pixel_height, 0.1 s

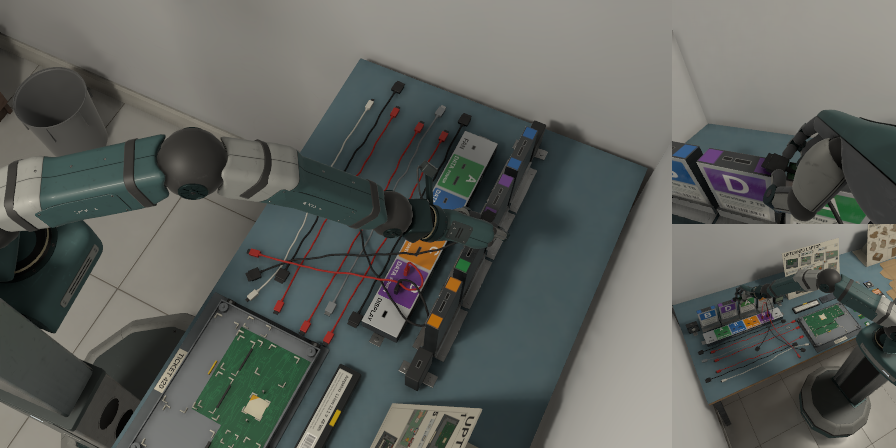R 184 1283 635, 38 76 53, 81 0 -58, 10, tips 18 29 107, 18 63 108, 6 45 66. Base. Camera 1431, -7 89 45, 100 7 0

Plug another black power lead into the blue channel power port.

R485222140500500500496t499502499i500496499m500500500 B500500500
